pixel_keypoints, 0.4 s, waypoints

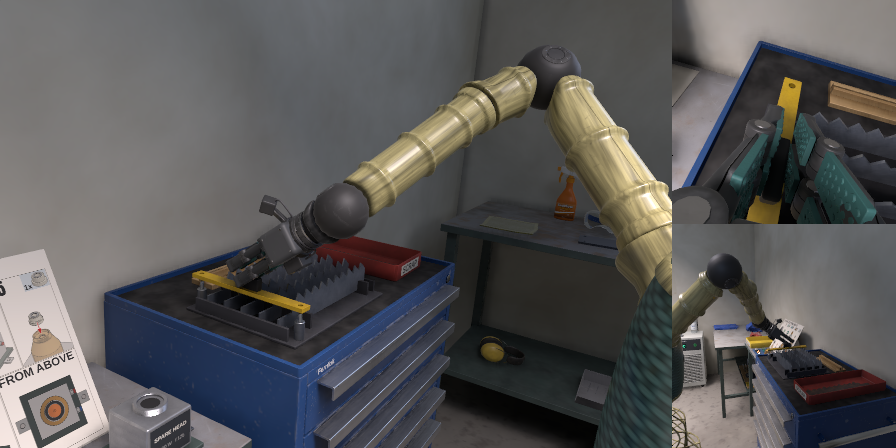R -162 80 998, -74 43 52, 51 -14 85, 13. Base. Camera 1398, 7 -97 -25

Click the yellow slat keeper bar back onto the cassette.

R453530497404575506411571494
